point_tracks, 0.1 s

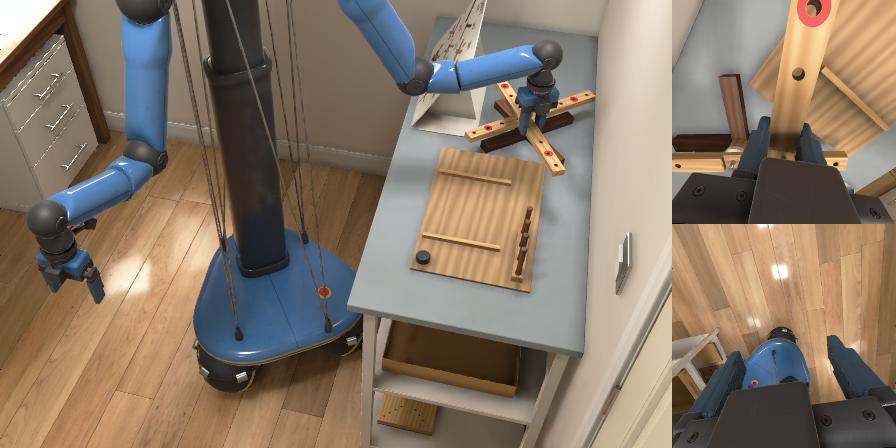R -556 143 1618, 1 68 73, -96 -21 21, 94. L 509 -252 1969, 1 68 73, -97 18 -15, 31. Base. Camera 2229, -1 -68 -73
0: (61.0, 253.1, 1.530)
1: (100.1, 295.4, 1.606)
2: (53.2, 283.4, 1.630)
10: (538.1, 89.4, 1.881)
11: (520.3, 128.2, 1.965)
12: (538.7, 125.1, 1.973)
base: (0.000, 0.000, 0.000)

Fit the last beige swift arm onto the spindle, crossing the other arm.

0: (60.8, 253.1, 1.530)
1: (100.0, 295.4, 1.606)
2: (53.1, 283.4, 1.630)
10: (540.6, 76.6, 1.913)
11: (528.8, 114.5, 1.999)
12: (535.5, 112.8, 2.003)
